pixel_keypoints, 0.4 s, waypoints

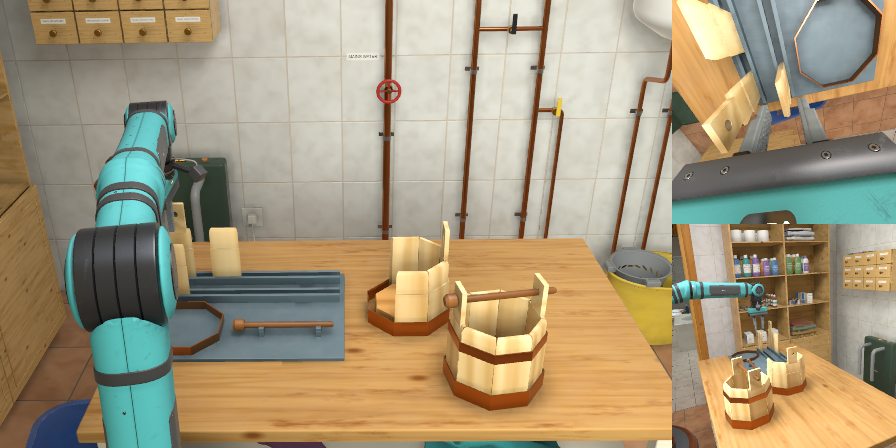R -338 14 1422, 2 89 46, -2 46 -89, 35. Camera 829, -2 -89 -46

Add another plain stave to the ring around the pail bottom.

R327455516338526514332546514
